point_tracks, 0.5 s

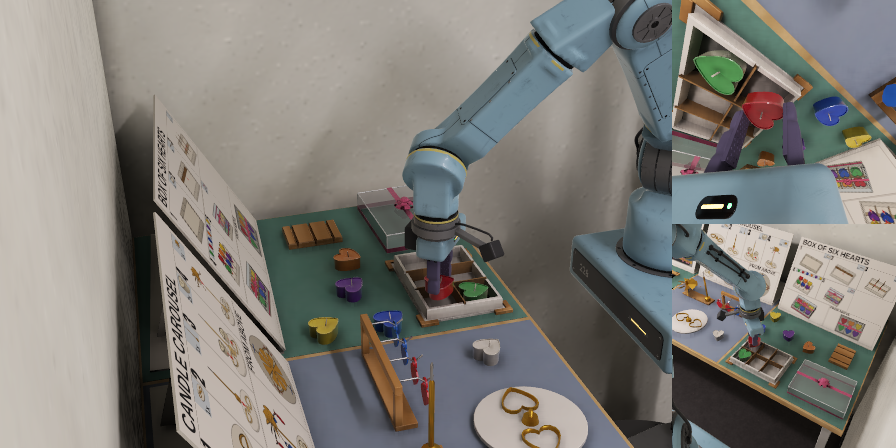R 147 89 1313, 4 89 46, -43 43 -79, 41. Camera 745, -4 -89 -46
0: (435.3, 210.6, 1.257)
1: (440.9, 273.1, 1.337)
2: (427.0, 293.0, 1.288)

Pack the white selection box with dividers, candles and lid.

0: (435.3, 222.7, 1.266)
1: (442.5, 281.7, 1.352)
2: (425.4, 306.8, 1.291)
